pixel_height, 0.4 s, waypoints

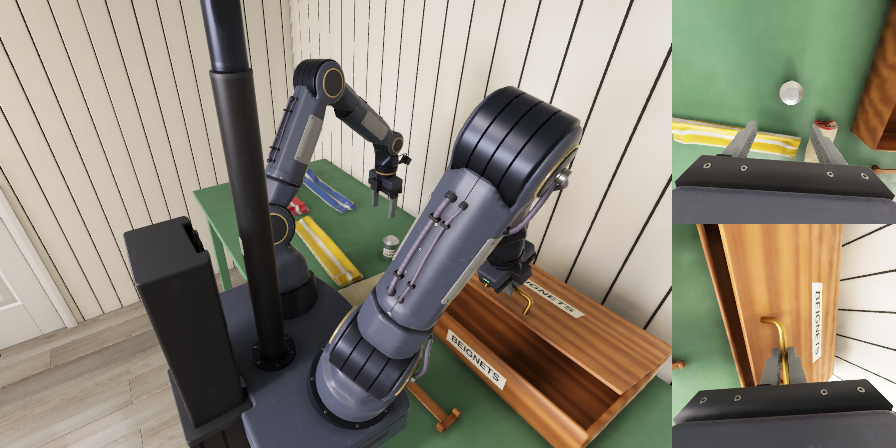R 377 548 590, 42 87 26, 74 -49 46, 10. L 148 598 1007, 0 100 0, 53 0 -85, 75. Base. Camera 794, 0 55 84, 100 1 0

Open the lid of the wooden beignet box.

R524265290501499499491 L382207196500500500500 B500500500
